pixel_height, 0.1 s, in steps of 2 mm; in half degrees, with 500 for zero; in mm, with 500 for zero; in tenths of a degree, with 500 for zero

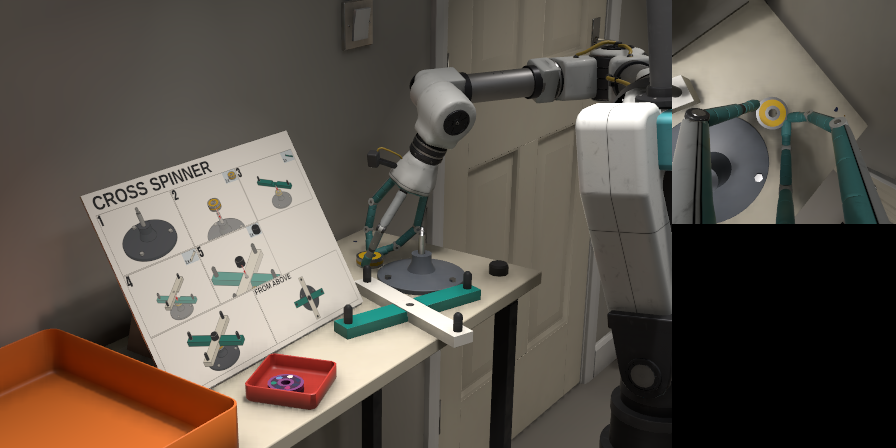R 60 661 1739, -41 90 14, 33 0 94, 29, tips 0 -46 200, 7 7 199, -2 6 198. Base. Camera 1476, 0 33 94, 100 1 0

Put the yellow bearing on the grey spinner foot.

R373249410500500500485t500519498i493492497m509480492 B500500500
